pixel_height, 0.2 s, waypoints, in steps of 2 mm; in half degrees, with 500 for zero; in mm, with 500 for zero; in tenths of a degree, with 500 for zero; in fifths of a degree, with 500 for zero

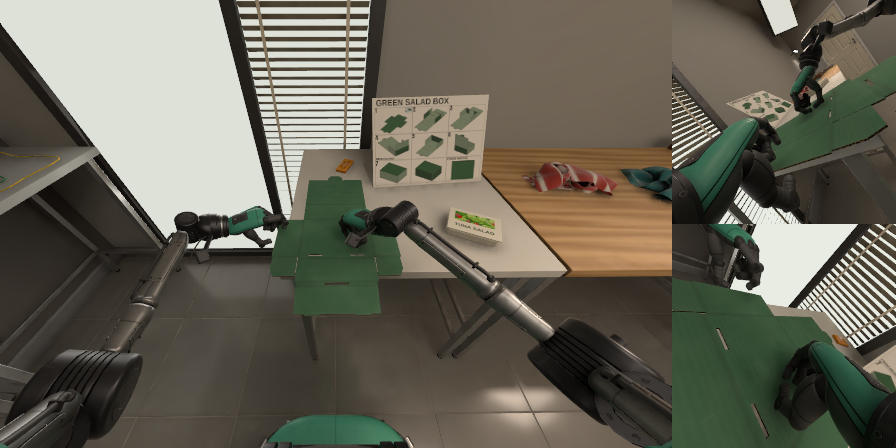R 40 483 439, -9 99 13, -56 -16 81, 0, tips 17 37 104, 18 58 108, 6 44 74, -10 40 67, -22 39 60. L -165 473 448, 58 79 22, -73 62 -28, 31, tips 16 -15 108, 16 -79 108, 6 -43 75, -10 -40 66, -22 -39 60. Base. Head 0 39. Camera 1341, 0 69 72, 100 0 0

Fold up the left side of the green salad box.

R349242421498499500504t502495506i500501500m499500500r500500500l500500500 L287236430500499500499t500500500i500500500m500500500r500500500l500500500 B500500500
